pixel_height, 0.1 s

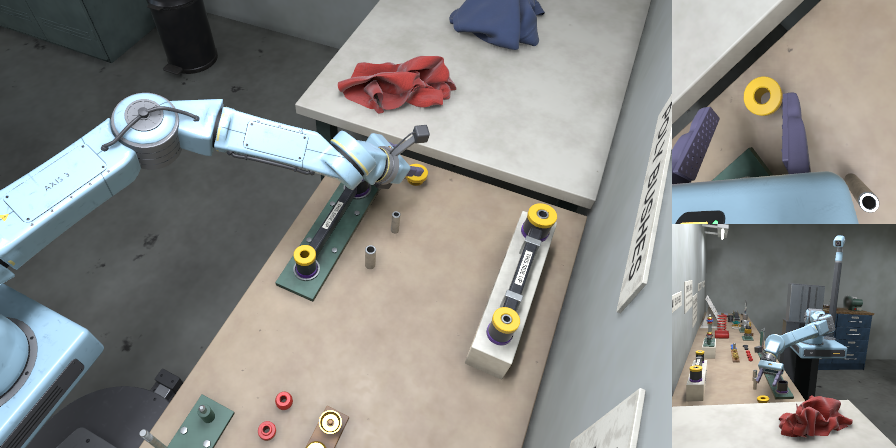R 129 760 688, 70 59 41, 50 1 -87, 61. Camera 843, -3 80 59, 100 4 0

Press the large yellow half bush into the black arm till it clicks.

R420168072501499499500
